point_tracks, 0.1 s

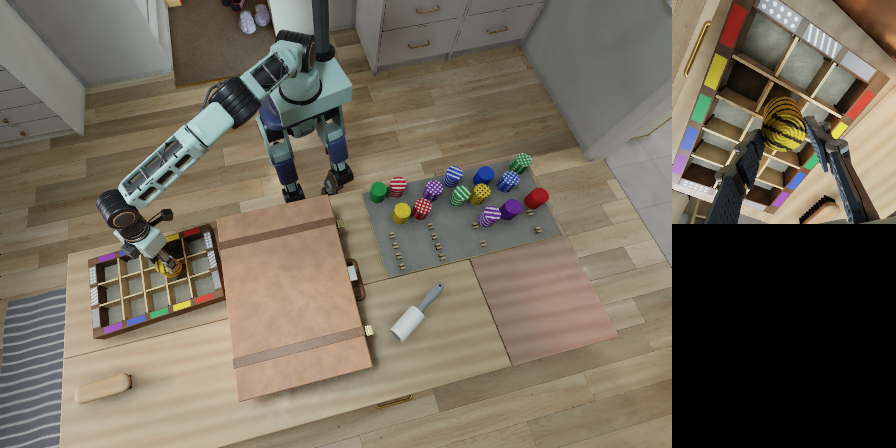R -500 111 1006, -8 51 86, 90 41 -17, 54. Base. Camera 1116, -1 -37 -93
0: (145.5, 242.0, 0.903)
1: (151.4, 255.9, 1.012)
2: (172.2, 266.8, 1.000)
base: (0.000, 0.000, 0.000)

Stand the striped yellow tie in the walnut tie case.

0: (145.8, 242.3, 0.905)
1: (152.6, 256.5, 1.014)
2: (171.7, 266.5, 1.002)
